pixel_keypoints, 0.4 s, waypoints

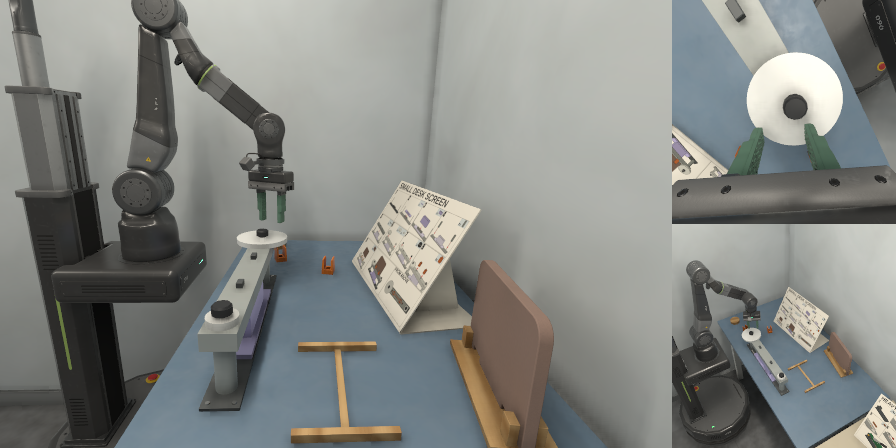R -169 -19 924, -2 97 25, -91 -13 39, 46. Base. Camera 405, 3 -97 -25

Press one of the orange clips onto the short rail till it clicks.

R467435551479501553454497545 B500500500
